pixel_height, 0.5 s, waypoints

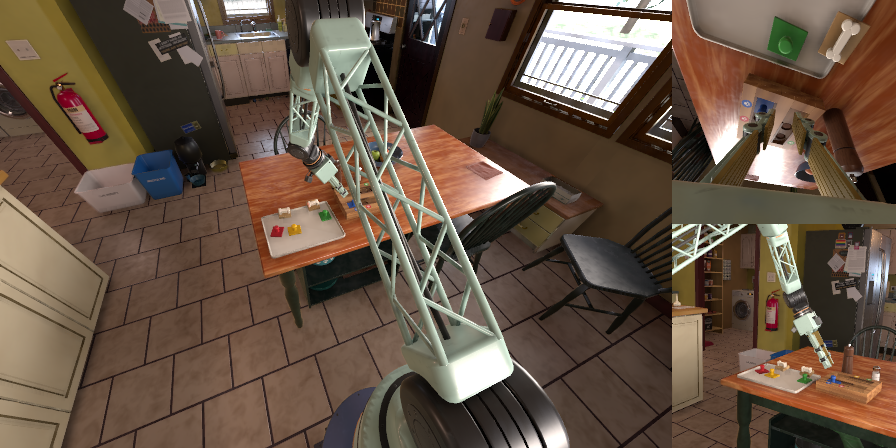R 22 725 936, 44 85 29, -54 -1 84, 36. Camera 838, 0 71 70, 100 0 0

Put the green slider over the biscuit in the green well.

R325200098500481499500
